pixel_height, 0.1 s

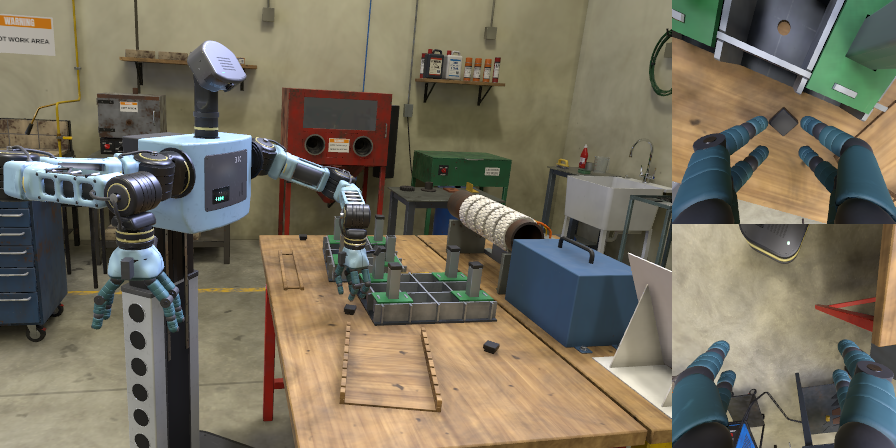R -319 406 836, 0 100 0, 100 0 3, 112, tips 19 -64 131, 19 64 131, -19 64 131, -19 -64 131. L 75 554 1375, 0 100 1, 54 1 -84, 33, tips 19 25 131, 19 -25 131, -19 -25 131, -19 25 131. Base. Camera 619, 1 25 97, 100 -6 0

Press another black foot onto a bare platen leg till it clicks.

R138318213t500500500i500501500m500500500r500500500 L350293058500500500500t500499500i500501500m500500500r500500500 B500500500
